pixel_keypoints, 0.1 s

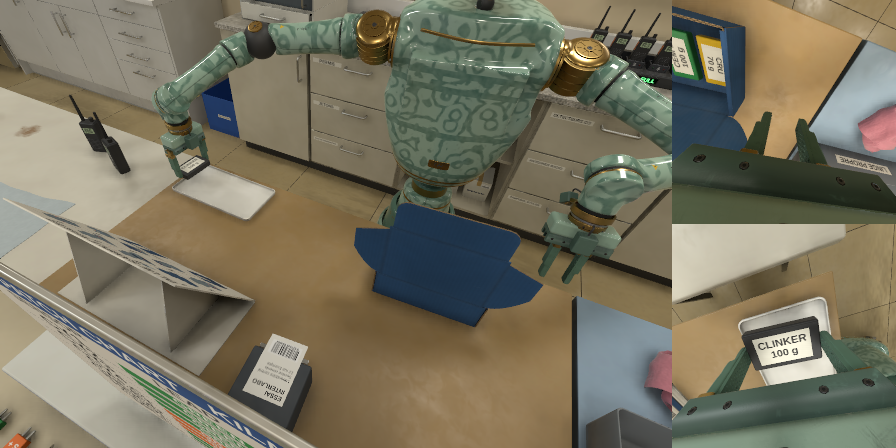R -440 -182 1056, -4 69 73, 51 -61 61, 94. L 449 101 706, -14 84 52, 93 29 -22, 35. Base. Camera 717, 4 -70 -72

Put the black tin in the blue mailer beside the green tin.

R346344464345412469371385466 L747498500733579499701565501 B500500500
